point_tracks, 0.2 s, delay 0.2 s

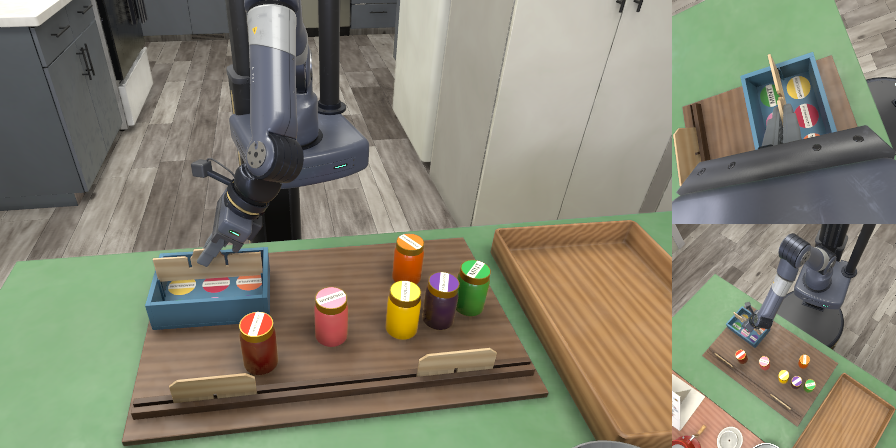R -222 55 866, -58 69 43, -10 -58 81, 3. Base. Camera 662, 0 -81 -58
0: (239.8, 205.4, 0.815)
1: (204.1, 259.7, 0.857)
2: (205.5, 251.1, 0.876)
base: (0.000, 0.000, 0.000)

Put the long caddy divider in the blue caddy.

0: (241.9, 222.4, 0.834)
1: (206.9, 274.0, 0.877)
2: (208.1, 266.5, 0.893)
